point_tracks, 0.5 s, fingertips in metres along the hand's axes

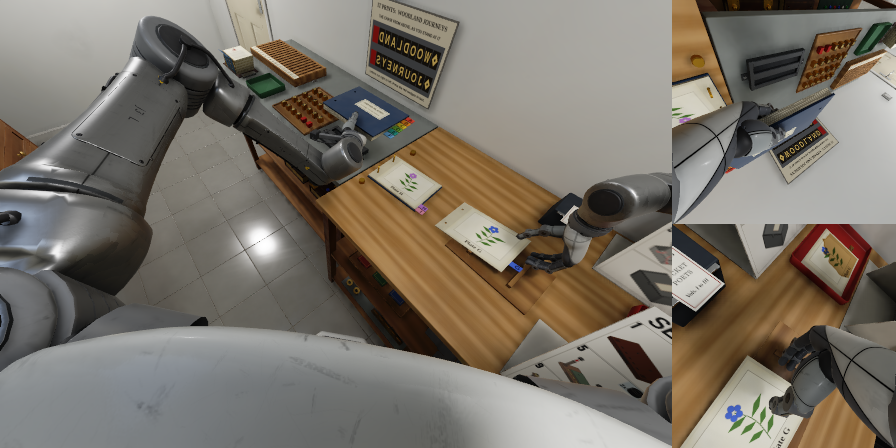R 533 62 616, -30 12 95, 52 85 6, 51, tips 13 17 134, 25 84 135, 6 84 135, -12 84 131. L 70 -344 650, 29 -96 5, -8 -8 -99, 30, tips 26 -86 118, 33 -127 126, 6 -135 133, -21 -128 127. Base. Head 9 57. Camera 1512, 0 -54 -84
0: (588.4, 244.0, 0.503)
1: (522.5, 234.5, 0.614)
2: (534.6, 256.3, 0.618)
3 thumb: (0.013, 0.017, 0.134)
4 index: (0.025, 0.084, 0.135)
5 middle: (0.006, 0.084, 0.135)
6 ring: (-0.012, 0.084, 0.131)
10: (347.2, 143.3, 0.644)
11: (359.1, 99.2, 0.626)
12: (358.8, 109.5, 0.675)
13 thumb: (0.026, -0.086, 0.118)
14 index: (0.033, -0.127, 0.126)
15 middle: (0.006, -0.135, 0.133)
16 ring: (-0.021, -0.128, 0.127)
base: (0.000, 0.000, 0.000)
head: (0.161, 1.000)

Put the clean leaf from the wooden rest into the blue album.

0: (570.8, 250.9, 0.539)
1: (512.1, 239.8, 0.647)
2: (519.4, 256.0, 0.655)
3 thumb: (0.014, 0.026, 0.134)
4 index: (0.025, 0.075, 0.135)
5 middle: (0.006, 0.077, 0.135)
6 ring: (-0.012, 0.077, 0.131)
10: (347.3, 143.0, 0.644)
11: (359.2, 100.3, 0.632)
12: (358.9, 107.4, 0.666)
13 thumb: (0.031, -0.107, 0.096)
14 index: (0.030, -0.098, 0.134)
15 middle: (0.006, -0.136, 0.134)
16 ring: (-0.020, -0.124, 0.129)
